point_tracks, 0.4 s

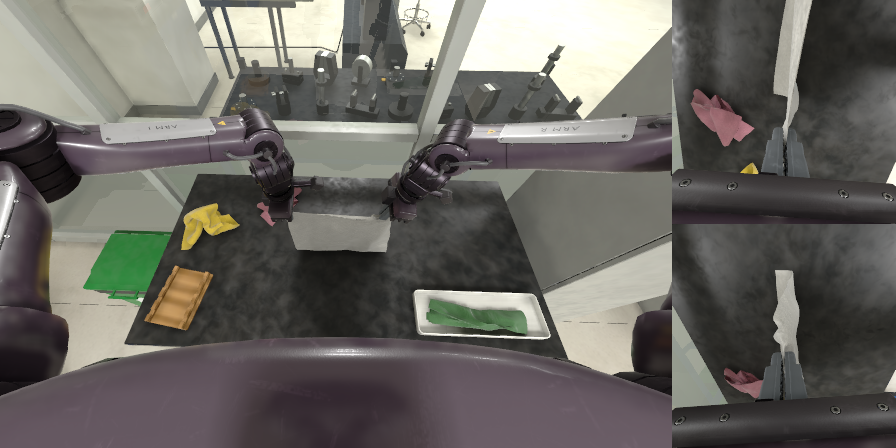R 131 -26 688, -27 39 88, -4 91 -41, 2. L -127 -25 688, 0 41 91, 0 91 -41, 2. Base. Head 0 58. Camera 1622, 0 -53 -85
0: (405.9, 191.7, 0.582)
1: (382.9, 209.9, 0.693)
2: (383.2, 217.3, 0.684)
10: (279.2, 190.6, 0.578)
11: (287.9, 217.4, 0.683)
12: (288.5, 210.2, 0.692)
base: (0.000, 0.000, 0.000)
head: (0.000, 1.011)

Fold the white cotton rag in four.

0: (403.6, 212.1, 0.591)
1: (382.3, 228.2, 0.701)
2: (382.7, 234.9, 0.692)
10: (280.1, 211.4, 0.587)
11: (288.5, 235.4, 0.691)
12: (289.1, 228.7, 0.699)
